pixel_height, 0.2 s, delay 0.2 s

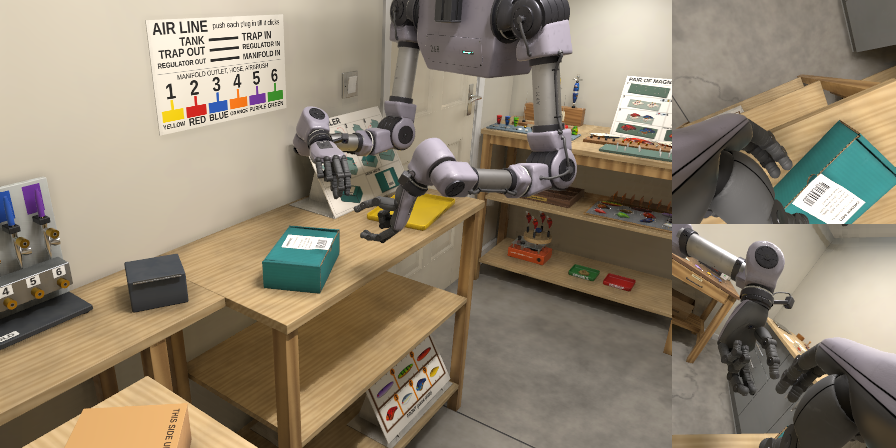R 8 451 1307, 13 91 -40, 28 -42 -86, 47, tips 15 16 125, 23 77 125, 5 78 125, -11 40 66, -27 37 60. L 62 492 1215, -88 31 36, -28 -95 14, 46, tips 15 -16 125, 23 -77 126, 5 -78 126, -11 -40 66, -27 -38 59. Base. Camera 638, 0 38 93, 100 0 0

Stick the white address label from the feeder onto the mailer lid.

done
